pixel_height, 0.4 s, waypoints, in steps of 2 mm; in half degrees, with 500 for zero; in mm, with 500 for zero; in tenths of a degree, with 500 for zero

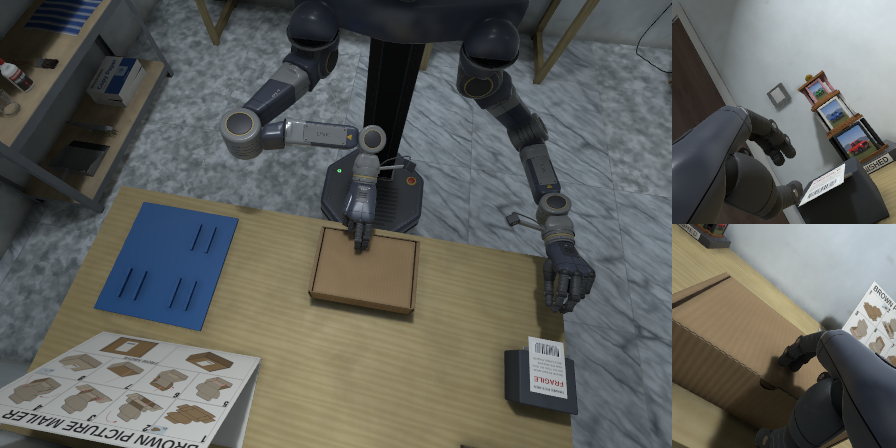R 53 796 308, -6 93 -35, -16 -36 -92, 72, tips 15 4 124, 24 89 126, 7 92 125, -10 41 65, -21 39 59. L 466 739 115, -16 47 -87, 8 88 46, 24, tips 15 -28 124, 24 -66 125, 6 -66 125, -10 -40 66, -22 -39 59. Base. Camera 1668, -2 92 39, 100 2 0

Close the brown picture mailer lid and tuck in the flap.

R358226449502500500497t500500500i500498501m500496501r500500500l500500500 L554303465500500500501t500500500i500500500m500500500r500500500l500500500 B500500500
